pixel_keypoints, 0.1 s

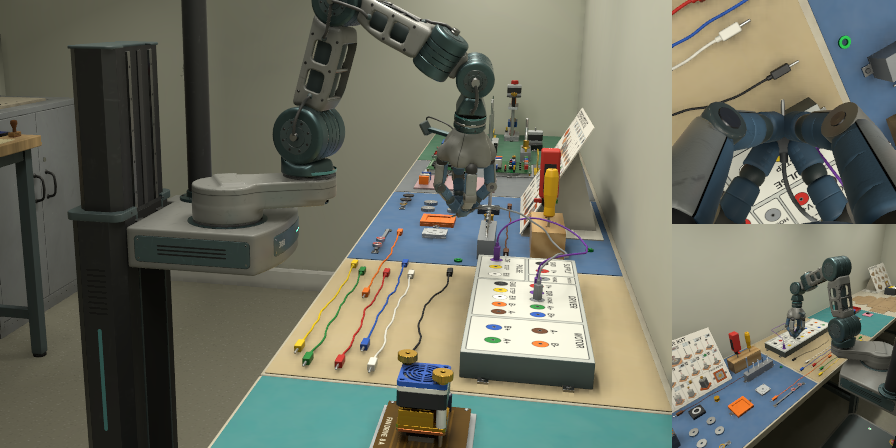R 244 -38 1666, -3 88 47, 100 -2 9, 7, tips 0 -9 157, 9 0 157, 0 17 156, -18 0 156. Base. Camera 525, 1 -97 -24

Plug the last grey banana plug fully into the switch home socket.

R636386493632475488642473489t500513492i480500487m500482490r518500490 B500500500
